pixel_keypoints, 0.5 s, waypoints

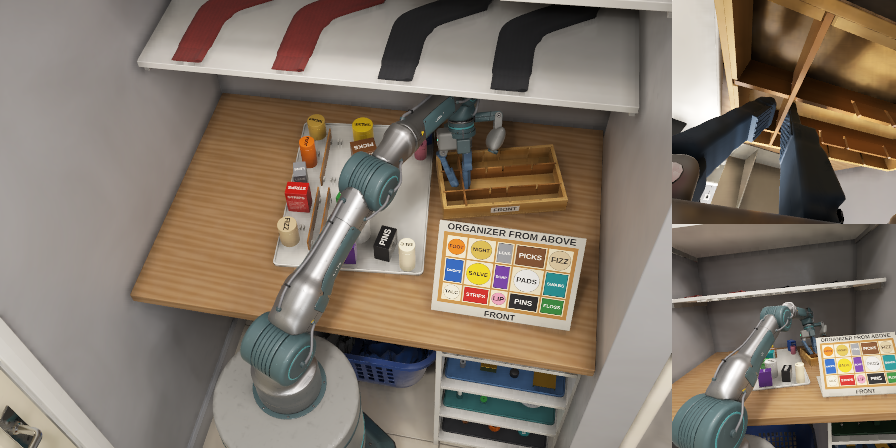R 325 -104 1926, 11 88 45, 99 -9 -7, 12. Base. Camera 1526, -9 -60 -79

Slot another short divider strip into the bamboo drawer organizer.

R622361486621429487634426488 B500500500
